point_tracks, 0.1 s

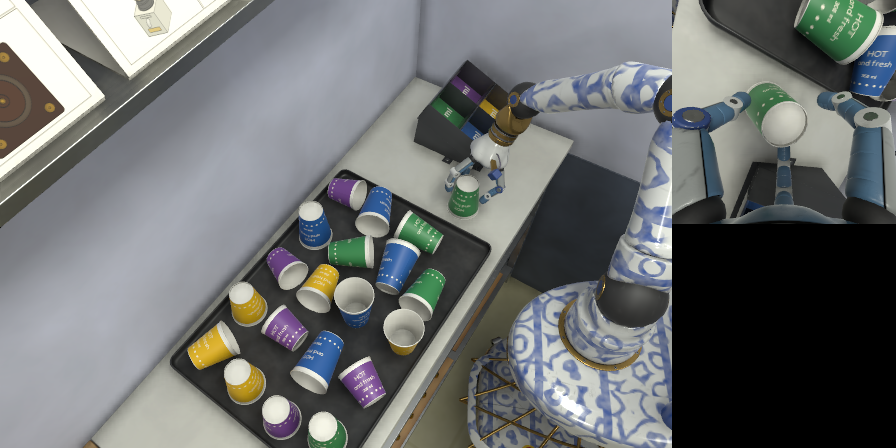R 312 -91 1270, -31 65 69, -75 -62 24, 84, tips 0 -50 146, 43 25 146, -43 25 147. Base. Camera 1111, -7 -56 -83
0: (491.9, 147.0, 1.187)
1: (483.5, 197.9, 1.258)
2: (448.4, 171.7, 1.283)
3: (0.000, -0.050, 0.146)
4: (0.043, 0.025, 0.146)
5: (-0.043, 0.025, 0.147)
base: (0.000, 0.000, 0.000)

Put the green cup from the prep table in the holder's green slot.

0: (477.7, 148.4, 1.173)
1: (481.0, 192.2, 1.256)
2: (451.5, 175.4, 1.285)
3: (0.000, -0.037, 0.146)
4: (0.033, 0.019, 0.146)
5: (-0.033, 0.019, 0.147)
